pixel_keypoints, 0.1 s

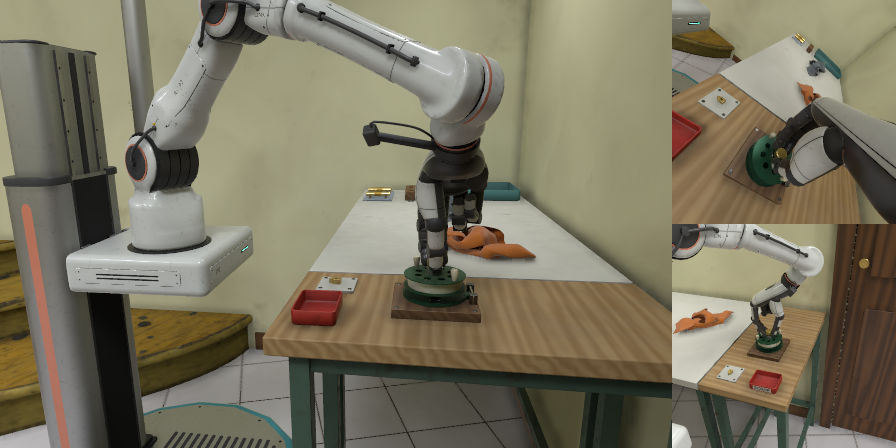R 162 53 768, 4 98 22, 15 -22 96, 14, tips 22 45 176, 34 79 178, 9 81 178, -14 61 80, -31 60 72. Base. Camera 310, -2 -97 -22

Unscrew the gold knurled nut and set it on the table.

R599438499599550508596545492t501526492i496485495m499488494r500500500l501500500 B500500500
